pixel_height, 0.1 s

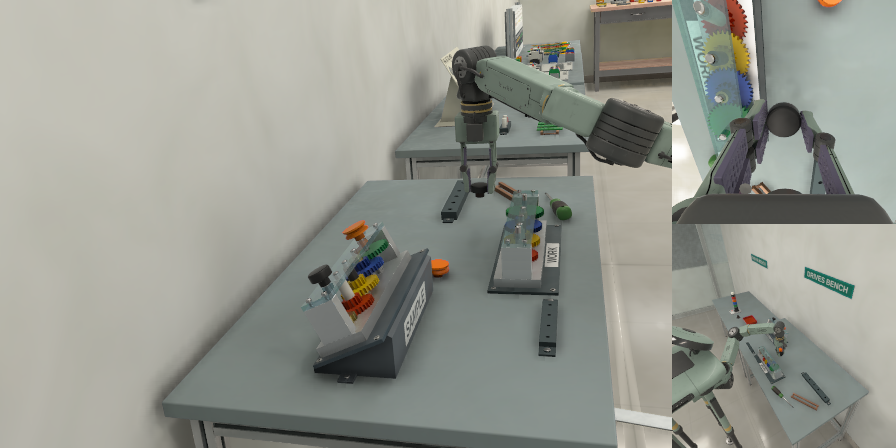R 257 421 1416, -1 100 0, -95 -1 31, 36. Base. Camera 568, -4 32 95, 99 11 0

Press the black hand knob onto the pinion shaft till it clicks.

R488182158500500500490
